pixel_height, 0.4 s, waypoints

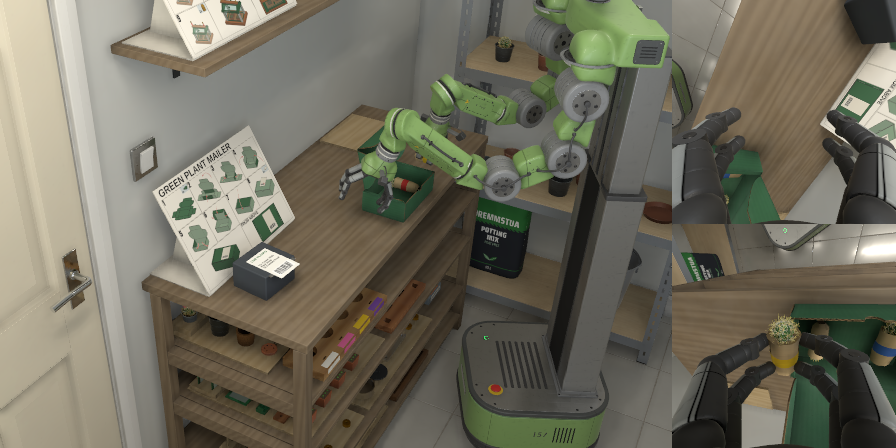R 311 1186 2207, -8 95 29, -50 21 -84, 29, tips 19 -22 146, 18 23 146, -18 19 145, -18 -18 145. L 98 1164 1909, -37 92 8, -93 -37 -4, 96, tips 18 56 147, 18 -56 147, -18 -55 147, -18 56 146. Base. Camera 1306, 1 55 84, 100 -2 0

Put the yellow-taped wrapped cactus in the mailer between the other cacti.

R409168104485498513485t500509497i500486495m500494498r500507498 L361197142500500500499t500500500i500500500m500499500r500500500 B500500500
